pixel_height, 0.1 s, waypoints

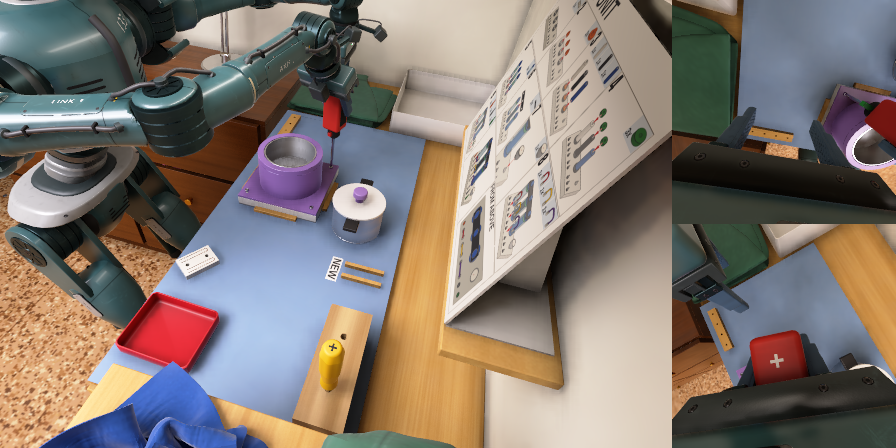R 34 451 802, 26 87 42, 85 0 -52, 42. L 38 474 940, 0 100 0, -28 0 -96, 76. Base. Camera 654, 5 71 70, 100 -7 0

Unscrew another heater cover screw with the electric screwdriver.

R337109193501500500490 L338085180499500500500 B500500500
